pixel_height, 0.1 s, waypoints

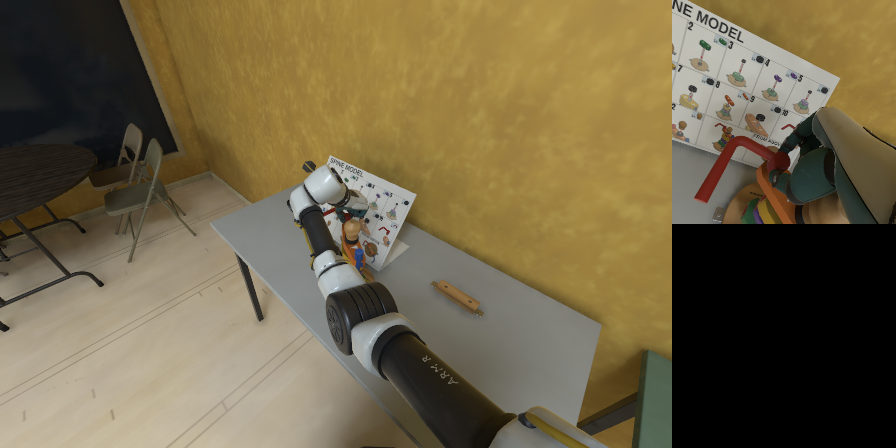R 36 484 638, -8 98 21, 81 -6 59, 8, tips 15 31 124, 16 63 125, 7 45 63, -10 43 56, -22 42 51. Base. Camera 722, 0 63 78, 100 0 0

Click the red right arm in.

R346219229499499501492t504535484i506466483m500500500r500500500l501499501 B500500500
